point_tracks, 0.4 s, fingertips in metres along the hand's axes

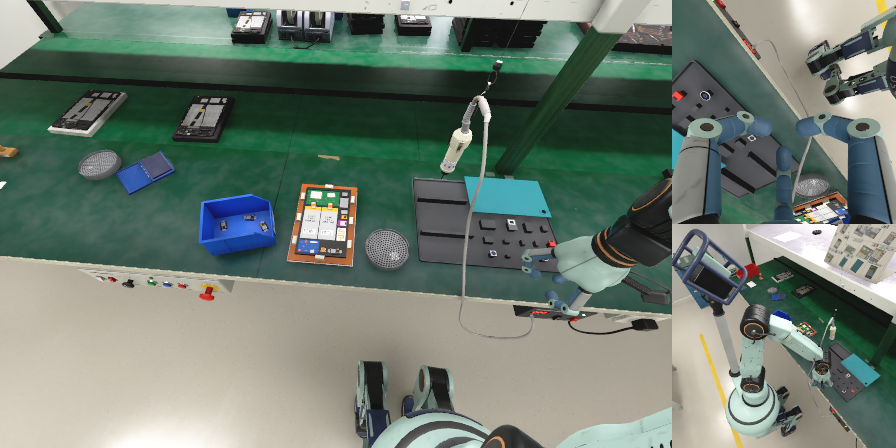R 410 118 539, -2 52 85, -95 26 -18, 31, tips 0 -23 133, 20 11 132, -21 12 132. Base. Head 5 58. Camera 636, 0 -53 -85
0: (594.6, 258.0, 0.437)
1: (554.7, 279.5, 0.544)
2: (533.8, 287.4, 0.535)
3 thumb: (0.000, -0.023, 0.133)
4 index: (0.020, 0.011, 0.132)
5 middle: (-0.021, 0.012, 0.132)
base: (0.000, 0.000, 0.000)
head: (0.086, 1.012)

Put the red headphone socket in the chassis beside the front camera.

0: (601.4, 226.1, 0.508)
1: (567.9, 253.1, 0.612)
2: (546.0, 254.9, 0.609)
